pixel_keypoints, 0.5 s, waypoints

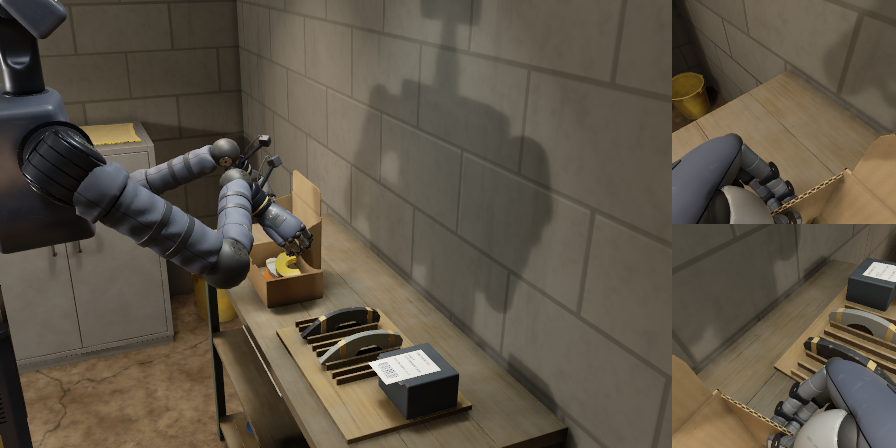R -77 41 1633, 36 50 79, 69 43 -58, 0, tips 15 40 124, 21 54 125, 4 54 125, -13 51 122, -27 51 109. L -166 -42 1844, 52 84 15, -1 18 -98, 0, tips 15 -39 124, 21 -52 125, 4 -53 125, -12 -49 122, -28 -49 110. Base. Camera 809, 0 -93 -37

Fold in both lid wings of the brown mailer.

R428495516458523509461530508t502518492i499492497m500496497r501497499l500500500 L405437483437484488435483493t503483494i499509496m500502500r501505497l500500500 B500500501
